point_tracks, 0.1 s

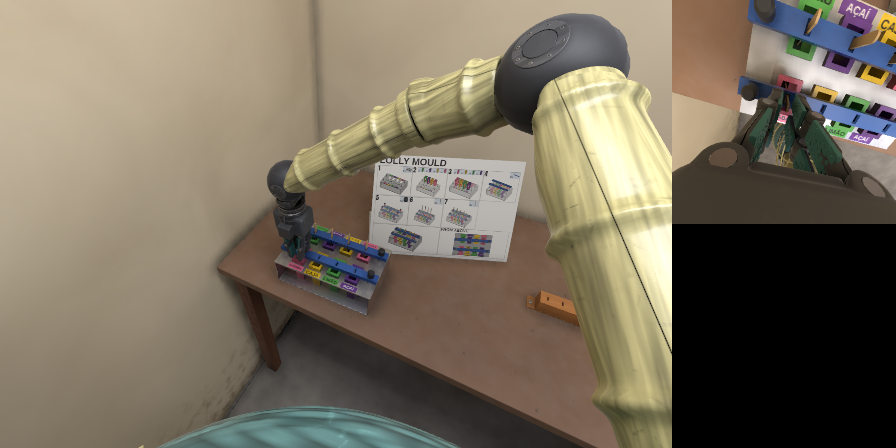R -97 65 852, 2 68 74, 91 30 -30, 15. Base. Camera 780, 0 -71 -71
0: (292.9, 216.1, 0.763)
1: (292.4, 245.4, 0.857)
2: (304.0, 249.7, 0.846)
base: (0.000, 0.000, 0.000)

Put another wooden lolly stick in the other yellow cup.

0: (292.7, 214.0, 0.759)
1: (292.2, 243.7, 0.852)
2: (303.8, 248.0, 0.842)
